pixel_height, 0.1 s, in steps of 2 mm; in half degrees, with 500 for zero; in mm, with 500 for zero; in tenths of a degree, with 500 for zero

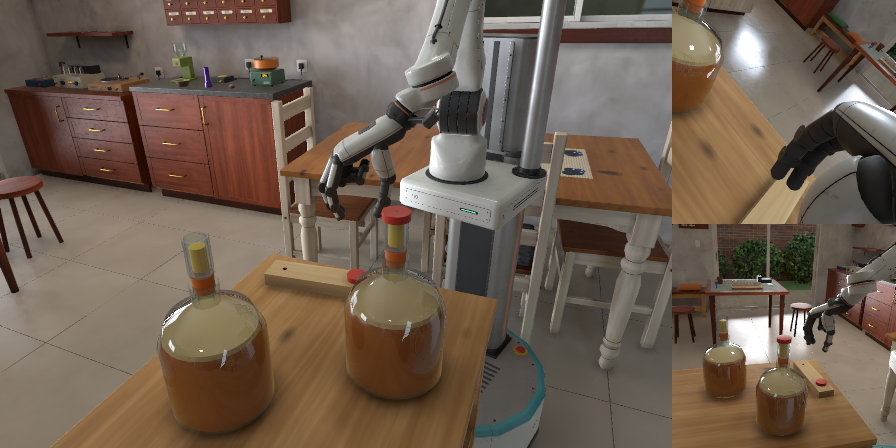R 33 393 883, -3 100 -2, -100 -3 3, 57, tips 22 27 177, 34 105 178, 9 106 178, -14 57 94, -30 55 85. Base. Camera 1426, -2 43 90, 100 4 0

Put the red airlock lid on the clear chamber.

R360225492502514498499t500500500i500499500m500500500r499500500l500500499
